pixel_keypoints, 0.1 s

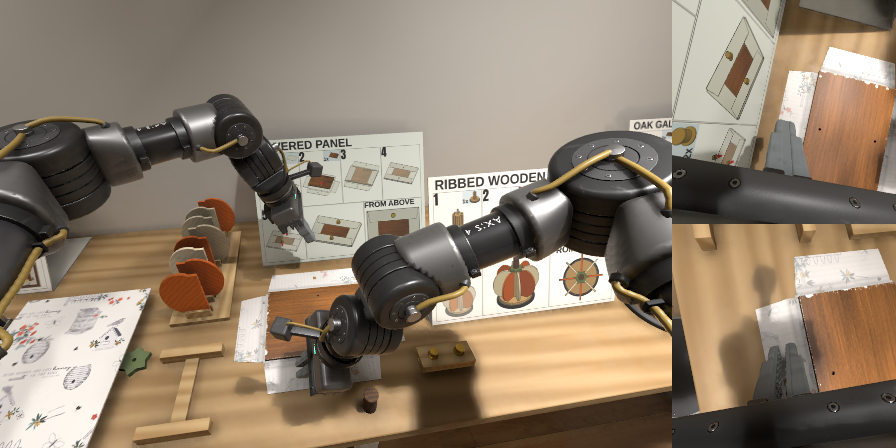R -56 246 534, -44 58 69, -13 -80 59, 6. L -59 27 685, 40 67 62, 14 63 -77, 0. Base. Camera 564, 0 -79 -62

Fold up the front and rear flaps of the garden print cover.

R509679503477742474476713487 L452474554477533551476524550 B500500500
